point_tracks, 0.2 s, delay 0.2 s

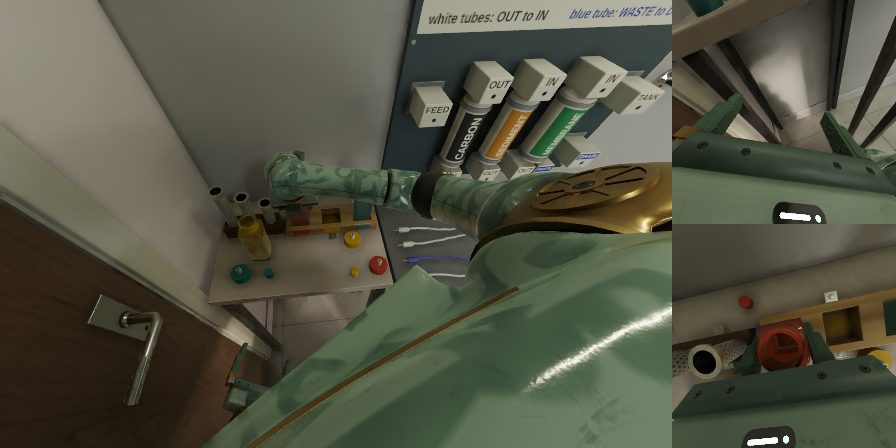R -105 -48 688, -5 22 97, 99 -9 7, 52. L -178 338 623, 5 -51 86, 86 46 23, 110. Base. Head -39 54. Camera 1428, 0 -59 -81
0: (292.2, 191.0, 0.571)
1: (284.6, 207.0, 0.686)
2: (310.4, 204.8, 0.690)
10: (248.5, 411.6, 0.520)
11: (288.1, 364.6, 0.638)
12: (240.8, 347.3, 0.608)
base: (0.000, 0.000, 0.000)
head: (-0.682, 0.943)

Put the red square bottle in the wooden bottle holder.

0: (292.1, 191.0, 0.571)
1: (282.0, 207.3, 0.686)
2: (312.8, 204.6, 0.691)
10: (248.5, 411.5, 0.520)
11: (288.1, 364.5, 0.638)
12: (240.8, 347.2, 0.608)
